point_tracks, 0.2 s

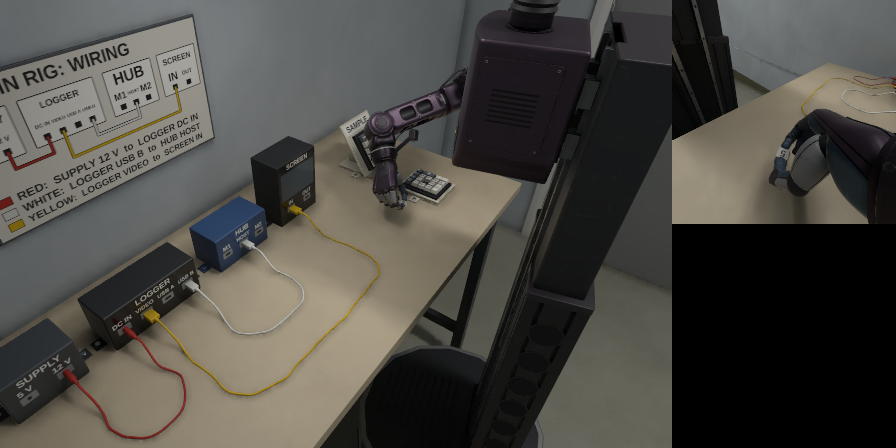R 164 -44 1136, 48 78 39, -36 58 -73, 6, tips 14 25 91, 15 50 92, 5 36 60, -8 34 54, -17 33 48. Base. Camera 730, 0 -78 -63
0: (380.7, 163.6, 1.089)
1: (404.2, 202.0, 1.145)
2: (401.5, 207.9, 1.126)
3: (0.014, 0.025, 0.091)
4: (0.015, 0.050, 0.092)
5: (0.005, 0.036, 0.060)
6: (-0.008, 0.034, 0.054)
7: (-0.017, 0.033, 0.048)
base: (0.000, 0.000, 0.000)

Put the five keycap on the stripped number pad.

0: (384.4, 161.2, 1.097)
1: (407.6, 196.2, 1.162)
2: (407.2, 201.7, 1.144)
3: (0.014, 0.026, 0.090)
4: (0.015, 0.048, 0.091)
6: (-0.008, 0.034, 0.053)
